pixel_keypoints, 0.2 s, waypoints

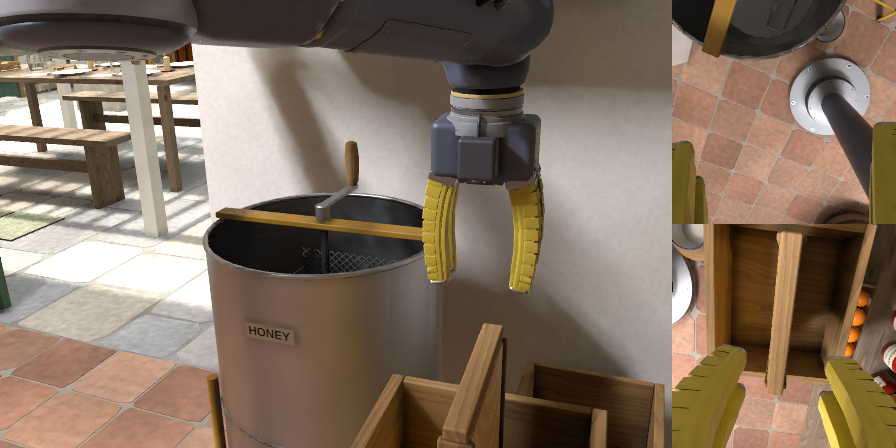R 141 50 656, 4 94 33, 93 8 -36, 56. L -283 -257 1058, 4 94 33, 9 33 -94, 110. Camera 751, -4 -94 -33

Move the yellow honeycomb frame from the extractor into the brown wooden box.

done
